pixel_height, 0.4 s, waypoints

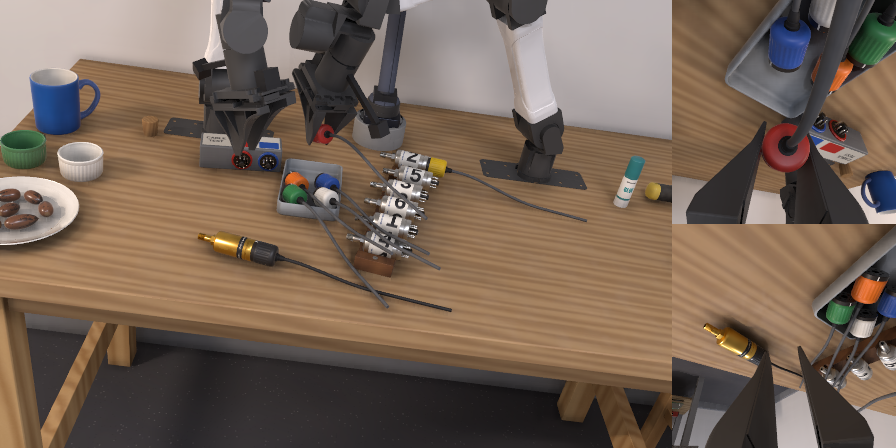R -73 519 979, 28 93 -24, 67 -1 74, 25. L 43 548 1089, -29 92 25, -86 -13 -50, 31. Camera 637, 7 55 83, 99 -13 0

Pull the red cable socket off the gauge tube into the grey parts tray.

R243144118500500500500 L304158042500500500496
